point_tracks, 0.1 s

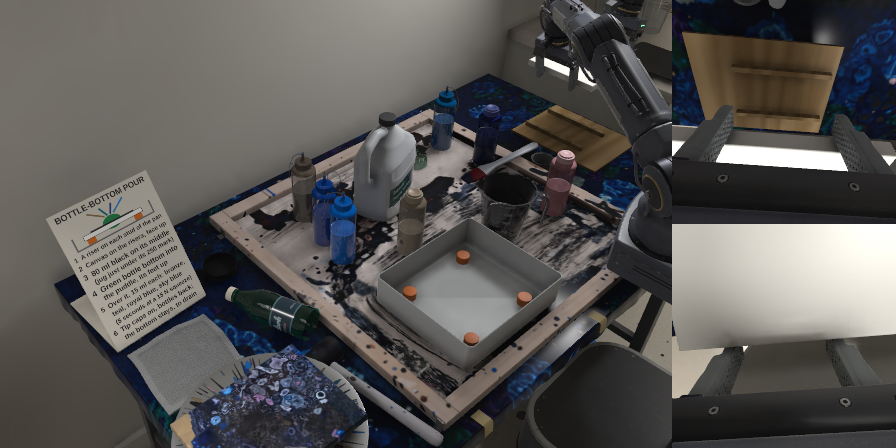R 765 -468 1888, -16 84 52, -65 -49 58, 74. L 584 -386 1791, 19 63 75, -65 -49 58, 89. Base. Camera 1854, 0 -76 -64
0: (624.8, 13.0, 1.825)
1: (623.2, 61.7, 1.860)
2: (593.3, 50.1, 1.915)
10: (557.4, 40.0, 1.701)
11: (537.7, 70.4, 1.822)
12: (572.4, 85.4, 1.759)
base: (0.000, 0.000, 0.000)

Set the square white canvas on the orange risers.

0: (627.6, 0.8, 1.801)
1: (625.9, 50.4, 1.836)
2: (595.4, 39.1, 1.890)
10: (561.0, 26.7, 1.678)
11: (541.0, 58.2, 1.800)
12: (576.3, 72.9, 1.737)
